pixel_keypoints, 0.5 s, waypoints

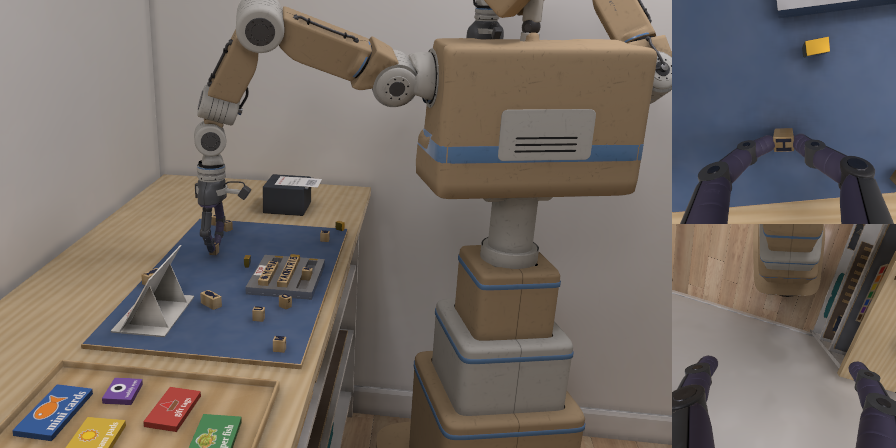R 369 -365 1813, -2 94 35, -99 3 -12, 126, tips 0 -74 146, 0 74 147. L -268 42 1565, -2 94 34, -20 33 -92, 16, tips 0 16 146, 0 -16 146. Base. Camera 629, 2 -94 -35

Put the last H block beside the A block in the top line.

R647212500670285500615285500 L394435479392516485399512474t500491497i500513496 B500500500
